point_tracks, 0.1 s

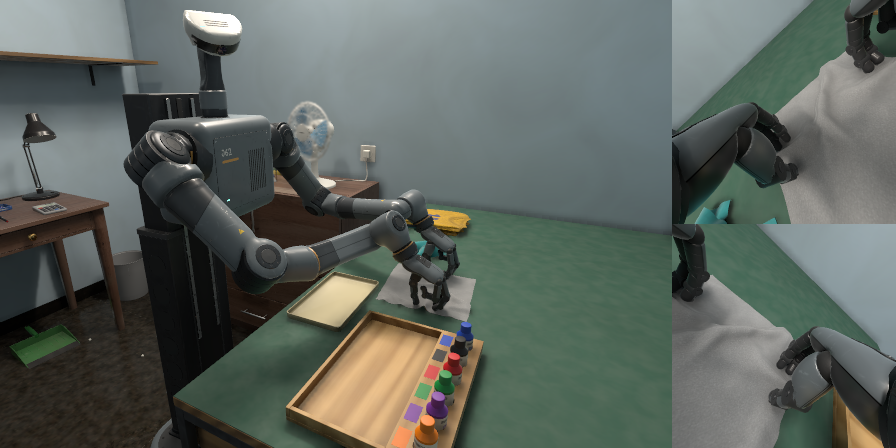R 236 200 1010, 1 95 32, 92 12 -38, 33, tips 16 19 124, 25 67 125, 6 68 125, -13 40 66. L 309 143 1176, 1 95 32, -87 -15 47, 32, tips 16 -22 124, 26 -73 125, 6 -68 124, -13 -40 66. Base. Camera 536, 0 -95 -33
0: (429.8, 257.9, 0.971)
1: (416.5, 298.6, 1.020)
2: (436.9, 302.5, 1.000)
3: (0.016, 0.019, 0.124)
4: (0.025, 0.067, 0.125)
5: (0.006, 0.068, 0.125)
6: (-0.013, 0.040, 0.066)
10: (440.9, 233.0, 1.138)
11: (429.3, 268.7, 1.189)
12: (446.5, 272.3, 1.164)
13: (0.016, -0.022, 0.124)
14: (0.026, -0.073, 0.125)
15: (0.006, -0.068, 0.124)
16: (-0.013, -0.040, 0.066)
base: (0.000, 0.000, 0.000)

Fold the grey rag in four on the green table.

0: (430.2, 259.4, 0.971)
1: (418.3, 300.3, 1.018)
2: (436.0, 303.7, 1.001)
3: (0.017, 0.020, 0.124)
4: (0.025, 0.062, 0.125)
5: (0.006, 0.062, 0.125)
6: (-0.013, 0.041, 0.066)
10: (441.1, 234.3, 1.140)
11: (430.6, 270.1, 1.188)
12: (444.6, 273.2, 1.169)
13: (0.016, -0.026, 0.124)
14: (0.025, -0.067, 0.125)
15: (0.006, -0.063, 0.124)
16: (-0.013, -0.041, 0.066)
base: (0.000, 0.000, 0.001)
